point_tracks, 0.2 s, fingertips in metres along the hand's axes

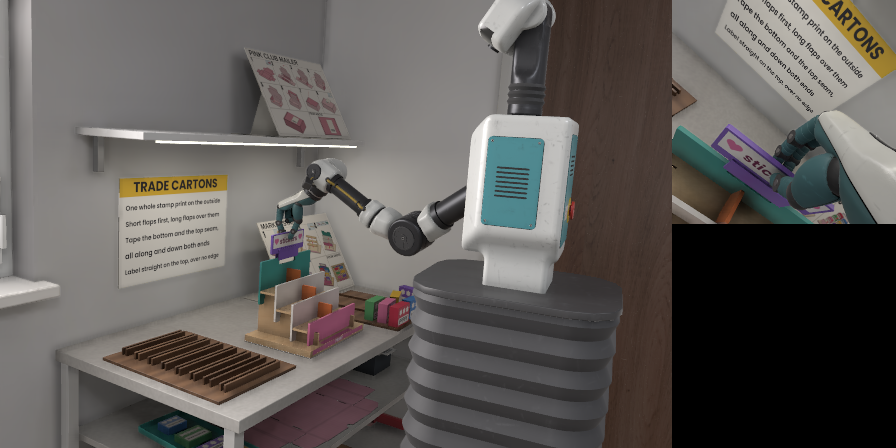R -137 30 1746, -12 97 20, -90 -19 38, 1, tips 15 38 124, 23 55 125, 7 53 125, -10 43 56, -22 42 51. Base. Camera 575, 6 -99 -15
0: (291.2, 192.0, 1.722)
1: (290.0, 234.3, 1.742)
2: (283.5, 232.9, 1.750)
3 thumb: (0.015, 0.038, 0.124)
4 index: (0.023, 0.055, 0.125)
5 middle: (0.007, 0.053, 0.125)
6 ring: (-0.010, 0.043, 0.056)
7 little: (-0.022, 0.042, 0.051)
base: (0.000, 0.000, 0.000)

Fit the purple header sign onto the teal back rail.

0: (291.2, 192.4, 1.722)
1: (289.8, 234.7, 1.742)
2: (283.5, 233.3, 1.750)
3 thumb: (0.015, 0.052, 0.119)
4 index: (0.022, 0.048, 0.122)
5 middle: (0.006, 0.045, 0.121)
7 little: (-0.021, 0.041, 0.052)
